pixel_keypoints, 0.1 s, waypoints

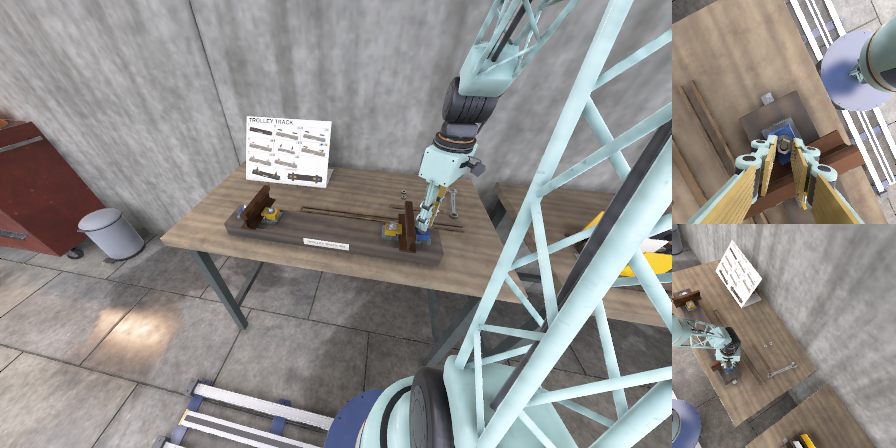R 281 -11 702, 0 75 67, -71 47 -53, 23. Base. Head -20 42. Camera 597, 0 -75 -66

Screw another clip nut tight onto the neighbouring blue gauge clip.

R600445500587487506590500493 B500500500 E503500
